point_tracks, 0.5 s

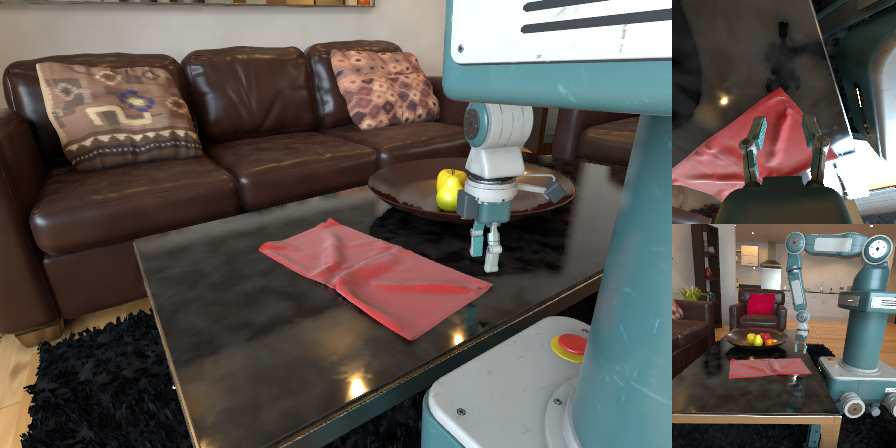R 223 50 600, 5 92 38, 9 37 -92, 40. Base. Camera 790, -5 -92 -38
0: (490.2, 179.7, 0.555)
1: (474.4, 247.8, 0.628)
2: (491.4, 265.6, 0.573)
base: (0.000, 0.000, 0.000)

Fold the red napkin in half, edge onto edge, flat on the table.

0: (462.9, 169.5, 0.540)
1: (445.9, 238.2, 0.622)
2: (469.9, 261.0, 0.549)
